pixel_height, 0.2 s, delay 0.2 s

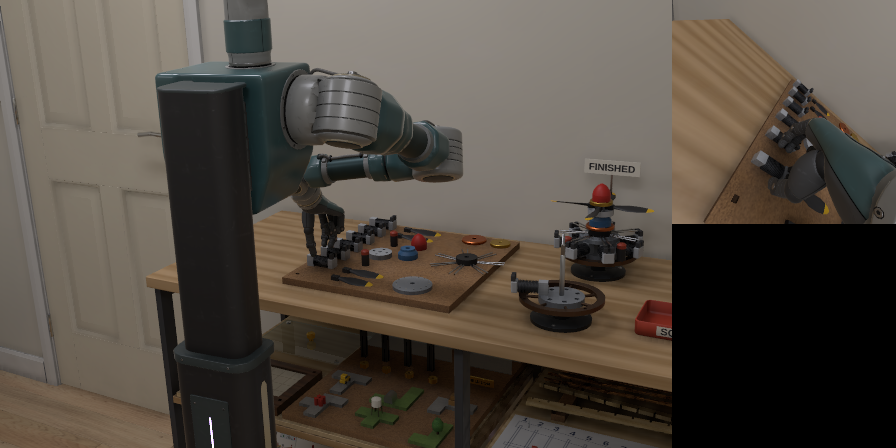R -65 630 1828, 1 100 0, 50 0 87, 46, tips 15 16 125, 24 77 125, 6 77 125, -10 40 66, -21 39 60. Base. Camera 695, -1 30 95, 100 5 0

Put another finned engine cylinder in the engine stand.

R320247060500500500500t500500500i500500501r500500500l501500500 B500500500
